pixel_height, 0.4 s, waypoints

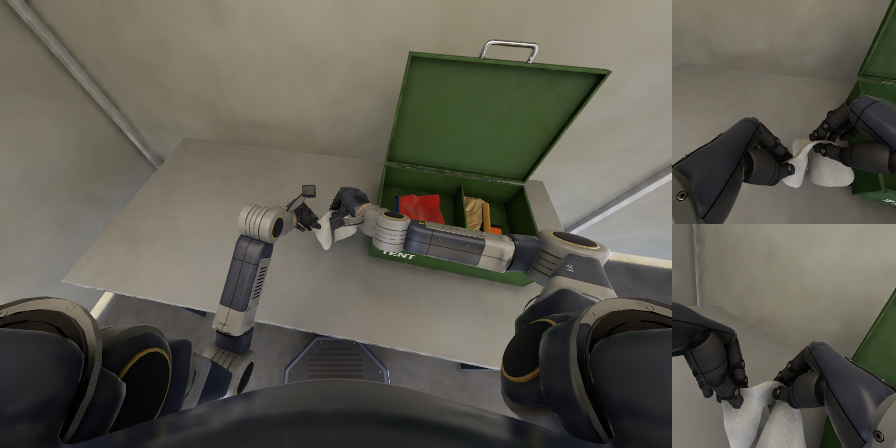R -3 527 387, -43 87 24, -10 -31 95, 0, tips 15 36 126, 22 51 126, 4 51 127, -13 48 122, -28 49 110. L -58 542 355, 54 84 6, 35 -16 -92, 0, tips 14 -36 126, 19 -52 126, 4 -51 126, -13 -47 122, -28 -49 110. Base. Head 0 57. Camera 718, 0 84 54, 100 0 0

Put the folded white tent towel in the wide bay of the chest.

R332209193500501499499t501518495i499492497m501494497r500500500l500500500 L311217183501520504499t503475491i500514495m501507497r500500500l500500500 B500500500 E501500
